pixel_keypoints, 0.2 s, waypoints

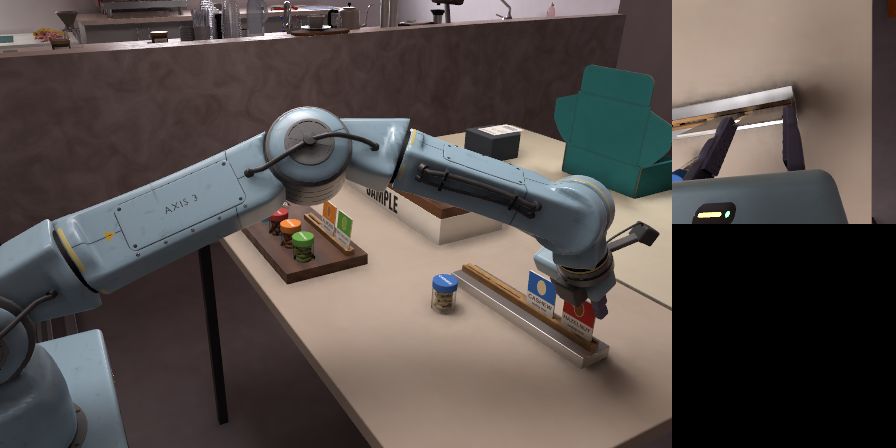R 369 119 814, 43 68 59, 50 37 -78, 56. Base. Camera 542, 0 -91 -42

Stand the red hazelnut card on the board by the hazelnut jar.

R743545502738609499780645507 B500500500
